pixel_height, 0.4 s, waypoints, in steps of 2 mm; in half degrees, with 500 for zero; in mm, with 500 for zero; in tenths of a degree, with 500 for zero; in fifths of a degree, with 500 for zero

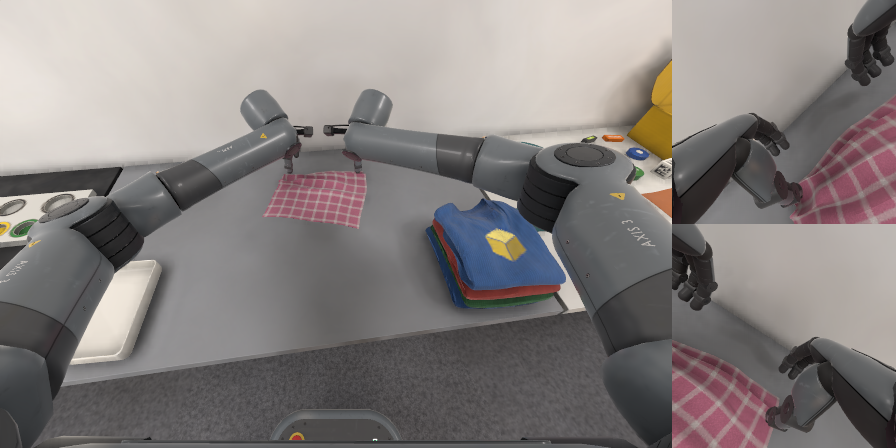R 60 467 625, 2 100 0, 2 0 100, 53, tips 17 13 124, 27 82 125, 6 83 125, -16 82 121. L -126 467 624, 0 100 1, -3 1 -100, 52, tips 17 -13 124, 27 -81 124, 6 -82 124, -16 -82 121. Base. Head 0 50. Camera 1295, 0 77 64, 100 0 0

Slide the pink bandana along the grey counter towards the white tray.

R356161415499492500488t501510499i500492500m500495500r500492500 L292163414500492500492t500496500i500506500m500506500r500506500 E500500
